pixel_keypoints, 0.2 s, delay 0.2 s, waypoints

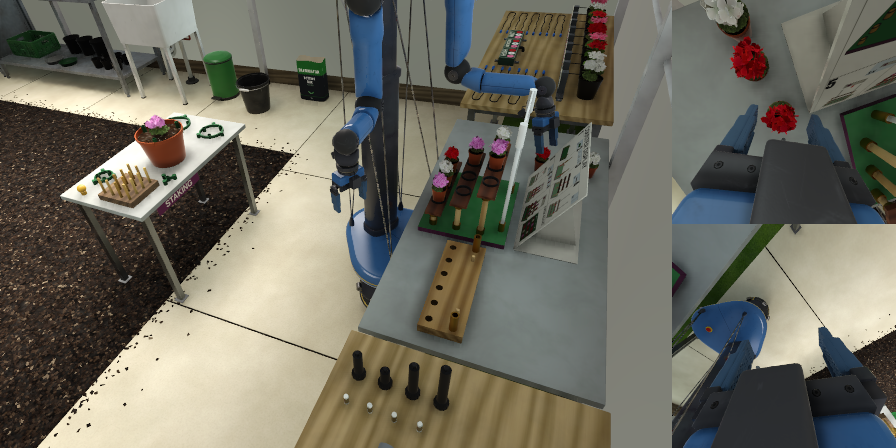R 46 -74 1489, 8 75 66, -80 44 -40, 94. L 794 -293 1724, 24 86 44, -81 43 -40, 72. Base. Camera 1097, -8 -75 -66

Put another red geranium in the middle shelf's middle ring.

R511419500 L706343508701395508713383505 B500501500
